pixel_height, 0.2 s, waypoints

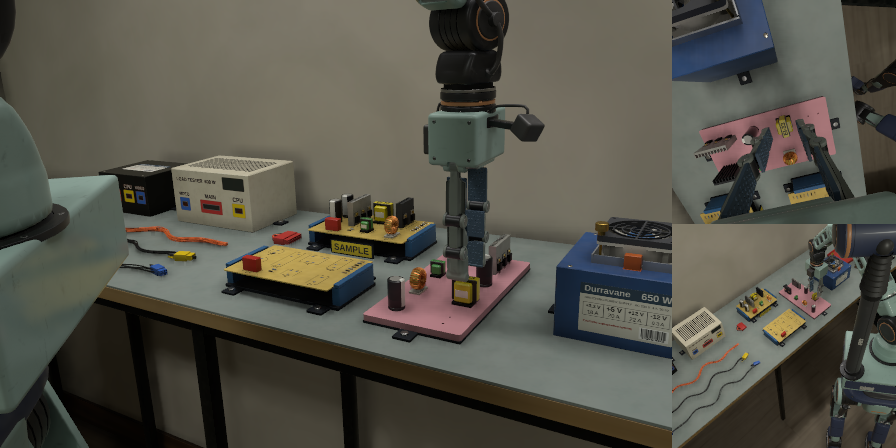R 149 276 760, 0 100 0, -55 0 -84, 44. Base. Camera 350, -2 28 96, 100 5 0

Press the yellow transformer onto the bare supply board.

R466258070500500500500 B500500500
